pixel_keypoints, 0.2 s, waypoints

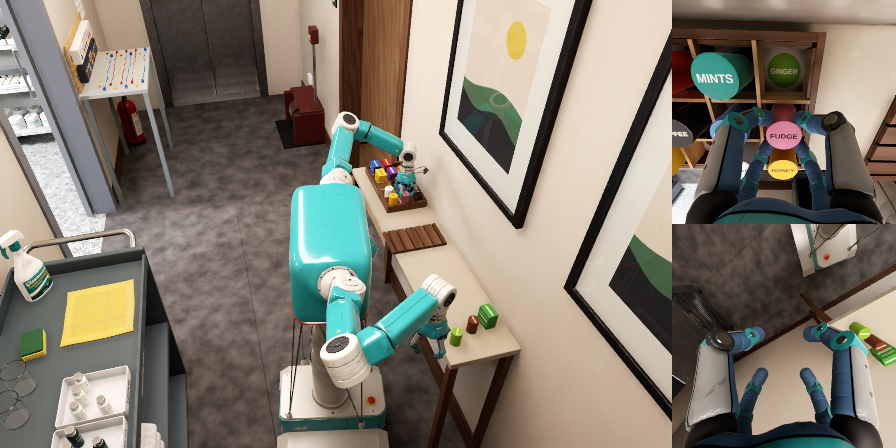R 254 331 1382, 1 77 64, 89 -29 34, 59, tips 0 -36 123, 36 0 123, 0 36 123, -36 0 123. L 308 -134 2249, 1 77 64, 87 30 -38, 34, tips 0 23 123, 23 0 123, 0 -24 123, -24 0 123. Base. Camera 2276, -1 -76 -65

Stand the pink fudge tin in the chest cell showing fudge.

R596636500578688499604670501t500501500i500500500m500500500r500500500 L570420500574457499561451501t500502500i502500500m500498500r498500500 B500500500
